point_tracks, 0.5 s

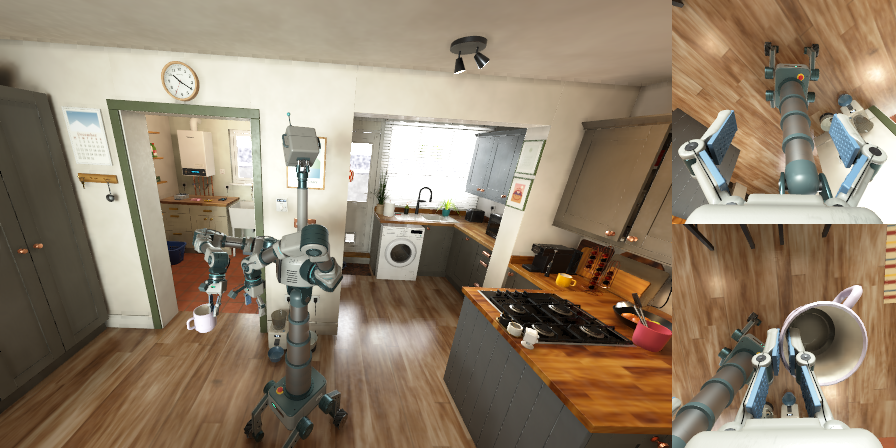R -512 370 993, -6 99 -9, -100 -6 1, 8. L -347 367 1017, -6 95 30, -75 -24 61, 96. Base. Camera 941, 6 -95 -30
0: (215.5, 282.3, 1.003)
1: (215.9, 311.6, 0.993)
2: (209.4, 311.2, 0.993)
10: (252.7, 284.0, 0.981)
11: (247.0, 302.5, 1.053)
12: (261.7, 314.9, 0.981)
base: (0.000, 0.000, 0.000)

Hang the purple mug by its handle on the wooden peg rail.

0: (215.7, 282.3, 1.002)
1: (215.1, 311.6, 0.992)
2: (210.3, 311.3, 0.992)
10: (252.9, 284.2, 0.980)
11: (247.1, 302.6, 1.052)
12: (261.8, 315.2, 0.980)
base: (0.013, -0.017, -0.027)
